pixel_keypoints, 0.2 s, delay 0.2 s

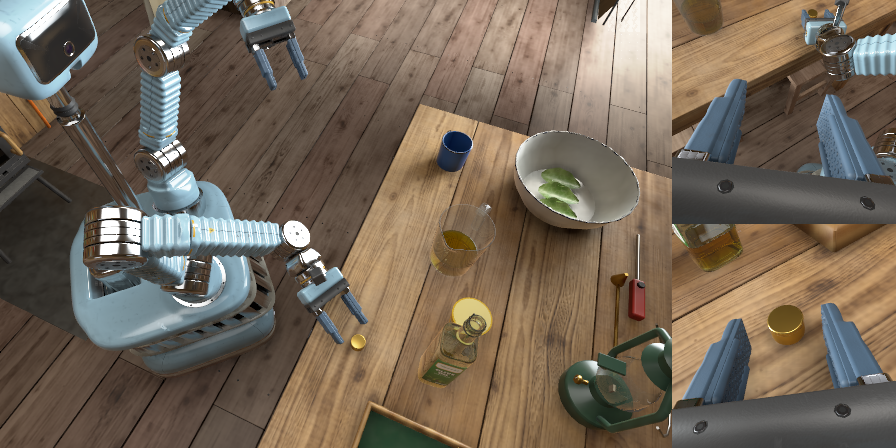R 28 218 855, 58 82 -3, -76 52 -38, 56. L -97 -292 816, 39 91 13, -88 41 -23, 56. Camera 869, 3 -55 -84

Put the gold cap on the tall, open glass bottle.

R486597501532651501505685501 L426192500
